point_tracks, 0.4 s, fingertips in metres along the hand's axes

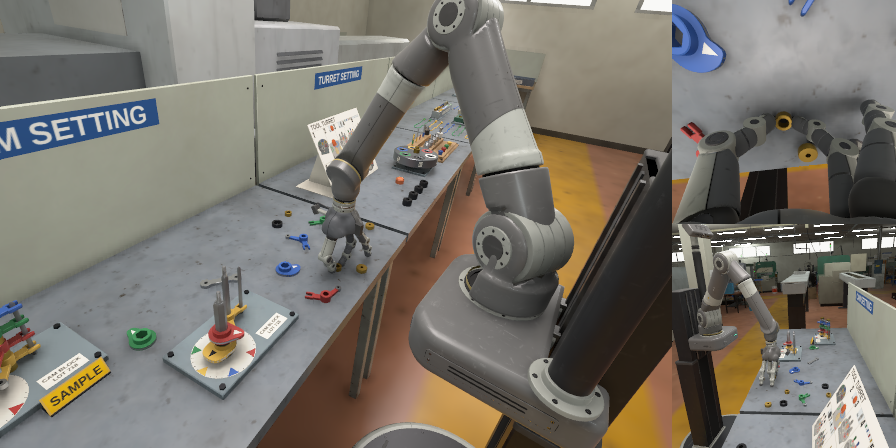R 5 109 1034, -9 86 50, 64 -33 69, 20, tips 0 -23 175, 30 106 171, 0 20 177, -30 106 171. Base. Camera 1482, 9 -86 -50
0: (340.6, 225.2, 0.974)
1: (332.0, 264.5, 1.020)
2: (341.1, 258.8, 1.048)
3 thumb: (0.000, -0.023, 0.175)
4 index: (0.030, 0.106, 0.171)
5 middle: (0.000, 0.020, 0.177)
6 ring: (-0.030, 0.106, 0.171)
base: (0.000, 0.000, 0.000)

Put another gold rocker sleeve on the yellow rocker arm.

0: (340.7, 221.9, 0.968)
1: (333.9, 260.5, 1.019)
2: (339.6, 256.9, 1.037)
3 thumb: (0.000, -0.017, 0.174)
4 index: (0.030, 0.097, 0.176)
5 middle: (0.000, 0.009, 0.174)
6 ring: (-0.030, 0.095, 0.176)
